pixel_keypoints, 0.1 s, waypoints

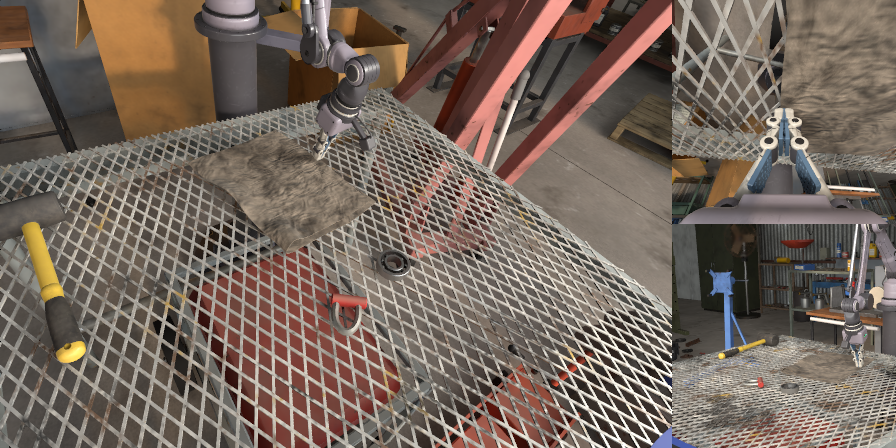R -38 -165 883, -36 46 81, -69 45 -57, 0. Camera 553, 13 -69 -72

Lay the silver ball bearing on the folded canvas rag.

R505329498489381499483385499
